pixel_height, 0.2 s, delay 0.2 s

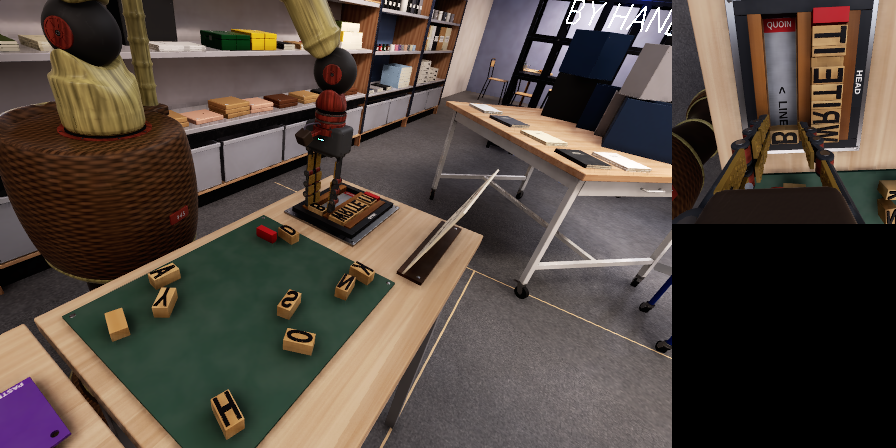R 11 373 693, 0 100 0, 82 0 -57, 41. Base. Camera 411, 6 53 84, 99 -12 0

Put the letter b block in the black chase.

R321199038500500500515 B500500500
